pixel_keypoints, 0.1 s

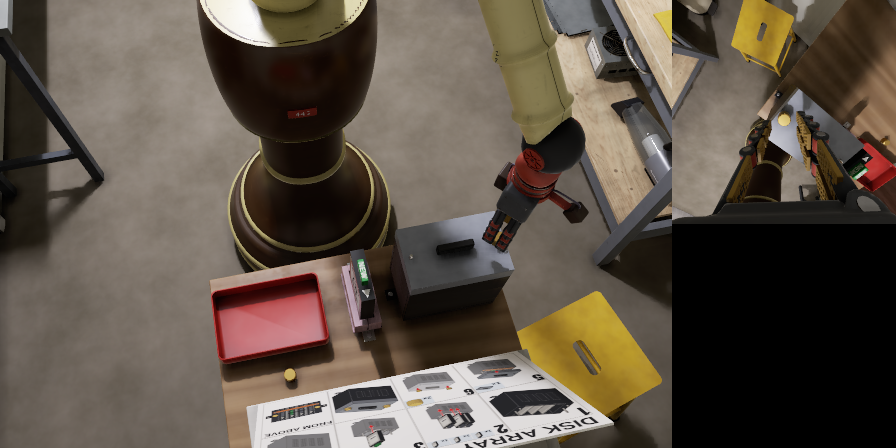R 295 7 1111, 1 42 91, -60 73 -33, 41. Base. Camera 1260, -2 -43 -90

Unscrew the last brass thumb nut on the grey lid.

R683460504674488504657526504 B500500500
